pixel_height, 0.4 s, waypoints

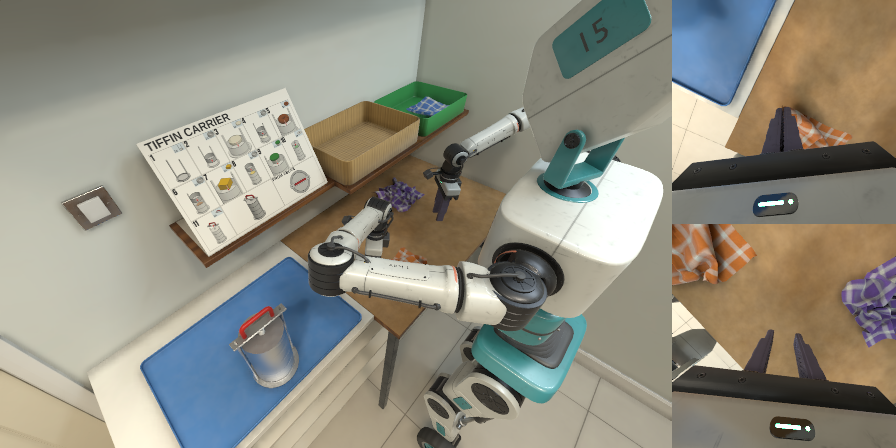R 355 806 892, -5 100 0, -5 -1 100, 38. L 72 806 642, -5 100 4, 12 -4 99, 3. Base. Camera 900, -3 69 73, 100 5 0

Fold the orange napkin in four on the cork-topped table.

R429219084500476498500 L370266093502473491501
